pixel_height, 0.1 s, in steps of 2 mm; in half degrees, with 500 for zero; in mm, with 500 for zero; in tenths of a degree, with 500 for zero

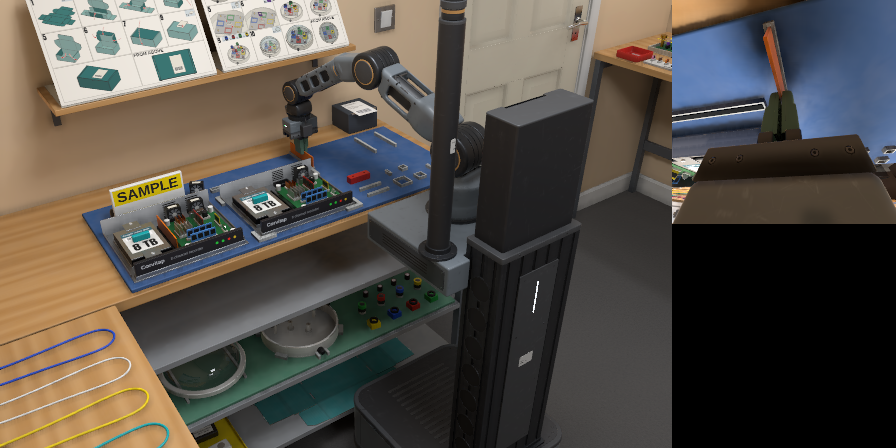R -130 891 1915, 0 100 0, 84 0 54, 2. Base. Camera 1810, -1 52 85, 100 2 0

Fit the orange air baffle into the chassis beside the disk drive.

R300142468501500501499 B500500500
